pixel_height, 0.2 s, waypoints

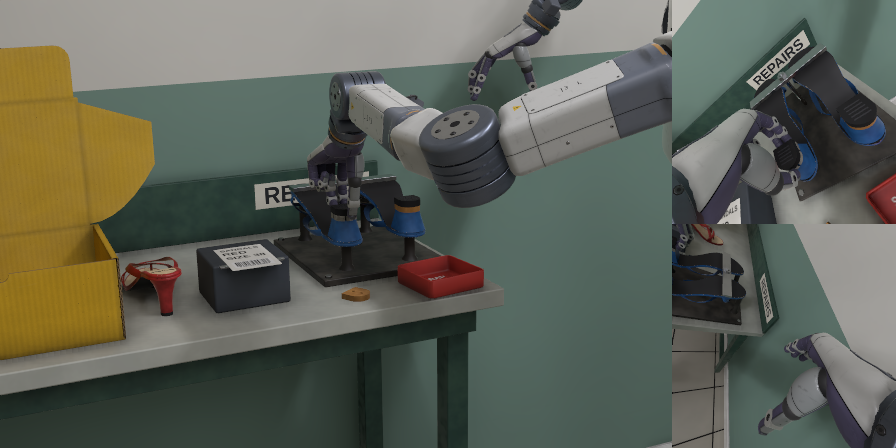R 321 244 1830, 0 100 0, -97 0 23, 96, tips 15 -12 123, 21 106 124, 4 106 125, -13 107 122, -28 104 102. L 3 376 1495, 0 100 0, 37 0 -93, 38, tips 15 -19 124, 24 -73 125, 7 -73 125, -10 -40 66, -21 -39 60. Base. Camera 494, -1 26 97, 100 3 0

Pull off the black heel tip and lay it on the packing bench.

R504093249 L344205118500500500495t500497500i500501499m499501500r500500500l500500500
